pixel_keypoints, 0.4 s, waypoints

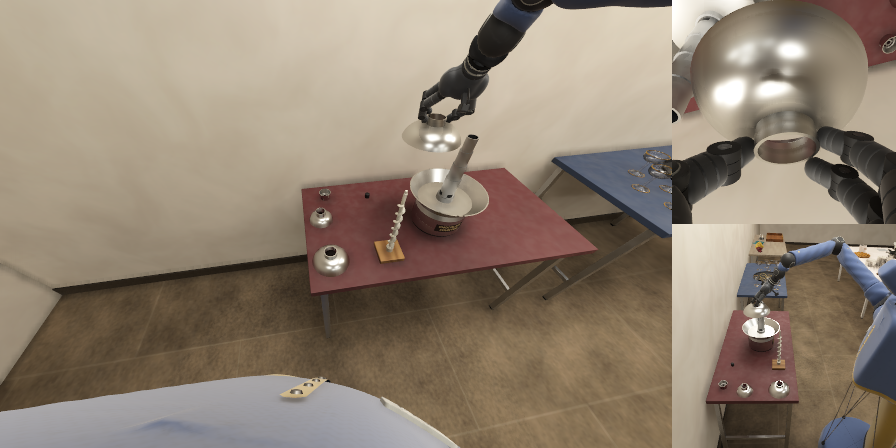R 319 -337 693, 0 12 99, -98 -18 3, 47, tips 0 -36 177, 15 38 178, -15 30 177. Base. Camera 768, 0 -67 -74

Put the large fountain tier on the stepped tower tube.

R659264441644316445627311455t500505499i500493499m500501500 B500500500
